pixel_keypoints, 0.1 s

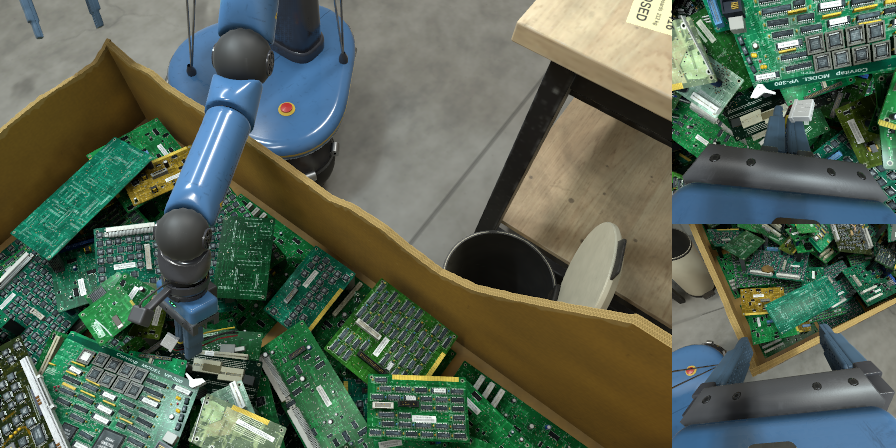R -487 -361 999, 22 92 32, -82 35 -45, 94. L -239 201 898, -10 83 55, -73 -43 53, 7. Camera 1484, -3 -45 -89

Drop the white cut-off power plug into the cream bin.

R208118500 L346583466346665467353676471
